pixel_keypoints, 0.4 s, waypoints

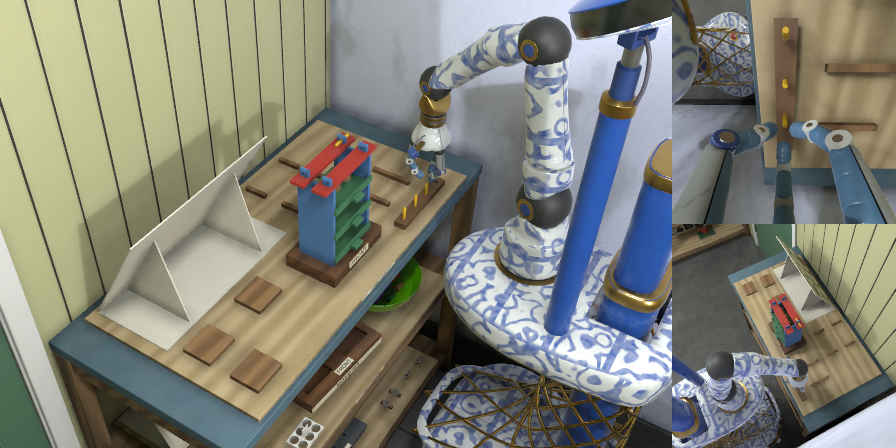R 221 -122 1935, 0 75 66, -46 -59 67, 17, tips 0 -17 146, 14 8 147, -14 8 147. Base. Camera 1290, 0 -75 -67

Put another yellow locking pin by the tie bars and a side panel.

R593378513594445511584431514t500500500i500500500m501500500
